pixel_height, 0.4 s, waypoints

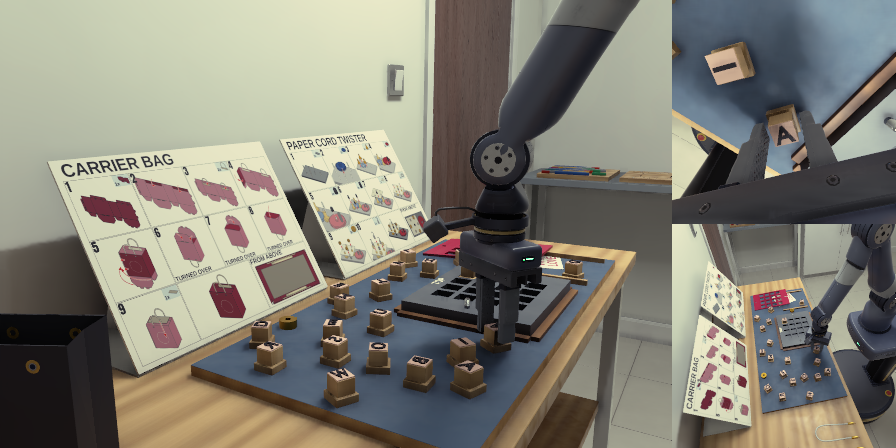R 206 293 729, 1 100 0, -37 0 93, 34. Base. Camera 337, 0 20 98, 100 1 0

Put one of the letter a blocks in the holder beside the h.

R495327044500500500466 B500500500
